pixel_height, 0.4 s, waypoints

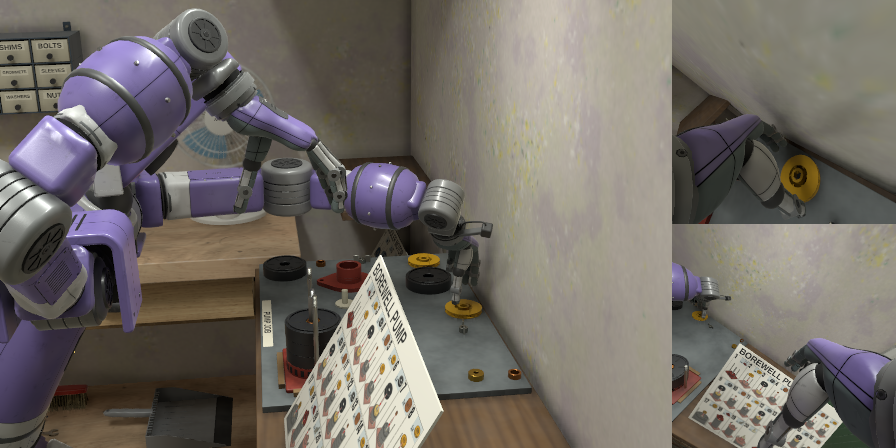R -67 314 988, 0 100 0, 99 0 10, 96, tips 15 -12 123, 21 106 124, 4 106 125, -13 107 122. L 226 646 1466, -1 100 0, -41 0 -91, 79, tips 15 1 124, 24 -94 126, 6 -94 125, -10 -40 66. Base. Camera 707, -1 33 94, 100 3 0

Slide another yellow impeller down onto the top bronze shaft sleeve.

R287200393500500500500 L462304026501500500499t500500500i500500500m500500500r500500500 B500500500
